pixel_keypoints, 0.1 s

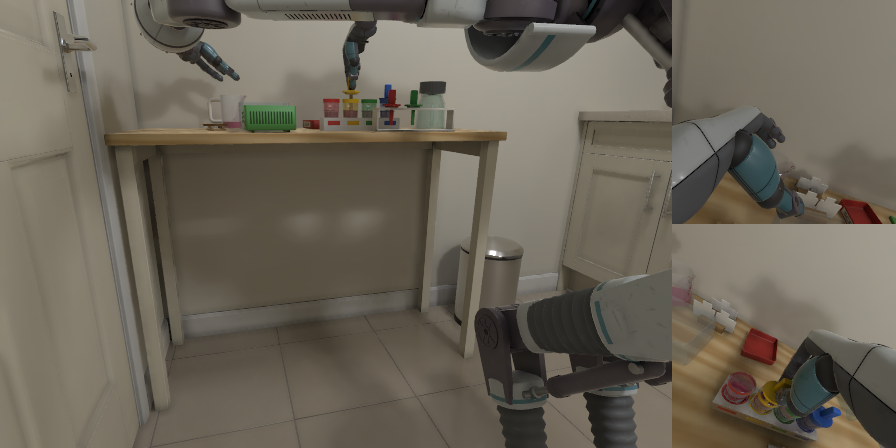R 50 -440 1174, -1 95 31, -14 -31 94, 0, tips 21 45 152, 25 71 154, 9 56 78. L -348 -479 1201, 63 37 68, 57 37 -73, 97, tips 21 0 154, 30 -117 155, 5 -117 155. Camera 887, 0 -96 -28

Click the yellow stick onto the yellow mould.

R515228500516291502514291502t506530487i506470486m500500500 L357236500398277497384273503t500500500i500499500m500500500
